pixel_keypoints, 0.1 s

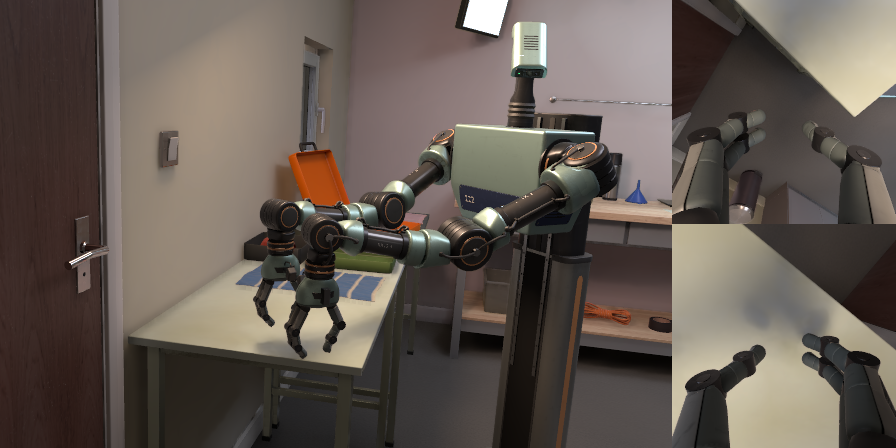R -125 211 1392, -1 99 17, -89 7 -44, 40, tips 0 -29 145, 12 28 147, -12 28 146. L -44 247 1227, -7 98 18, 90 -2 44, 40, tips 0 29 145, 12 -28 146, -12 -28 147. Base. Camera 538, 5 -98 -19

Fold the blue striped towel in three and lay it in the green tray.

R444560500458633501431639499t500500501i500500500m500500500 L481596500490679499465683501t500500500i500500500m500500499 B500500499
